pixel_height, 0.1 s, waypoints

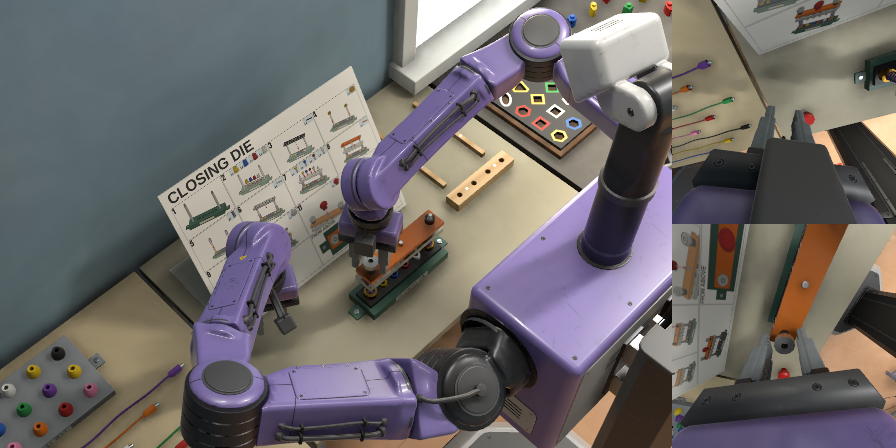R 26 1363 899, 0 100 0, 96 0 -28, 36. L -138 1364 784, 0 100 0, 97 0 24, 26. Base. Camera 1496, -2 81 58, 100 2 0

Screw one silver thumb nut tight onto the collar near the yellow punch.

R369260131500367500500 L269321132500500500500 B500500500
